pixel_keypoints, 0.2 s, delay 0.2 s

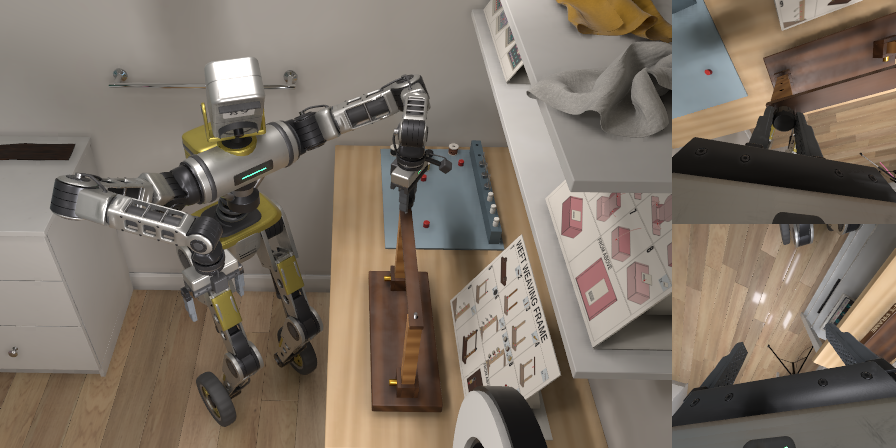R -267 175 1497, 0 73 68, 79 -42 45, 110. L 178 -55 1671, 1 73 68, -52 58 -63, 29. Base. Camera 1437, 0 -73 -68

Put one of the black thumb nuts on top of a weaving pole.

R374560500 L573412503566475504573462501 B500500500
